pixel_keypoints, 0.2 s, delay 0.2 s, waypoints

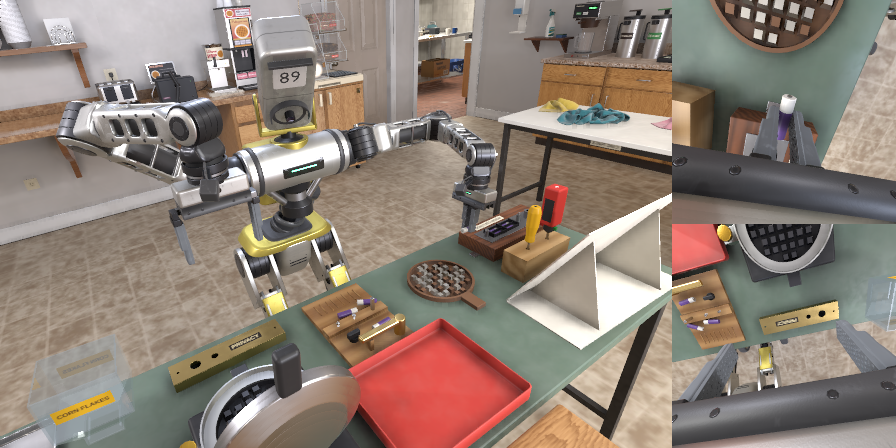R -191 34 680, 8 88 47, -85 31 -43, 110. L 379 6 1133, -1 90 43, -54 -36 76, 13. Base. Camera 671, -8 -88 -47

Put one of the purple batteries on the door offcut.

R373431500424511500351548500 L664438531654493527660496536 B500500500
